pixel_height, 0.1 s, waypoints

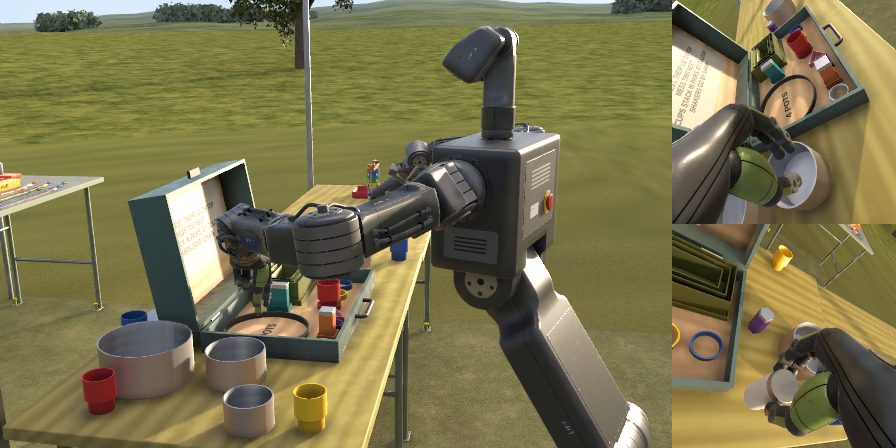R 128 472 1912, 1 100 0, -81 1 58, 31, tips 15 23 124, 24 69 125, 7 69 125, -10 43 57, -22 42 51. L -159 480 1275, -2 100 6, -4 6 -100, 23, tips 15 -28 125, 23 -66 125, 6 -66 125, -10 -41 65, -21 -39 59. Base. Camera 668, 0 24 97, 100 2 0

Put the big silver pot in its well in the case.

R372227198500472500486t501506499i499496499m499498499r500500500l500500500 L239307178512468504501t500500500i500500501m500500500r500500500l500499499 B500500500
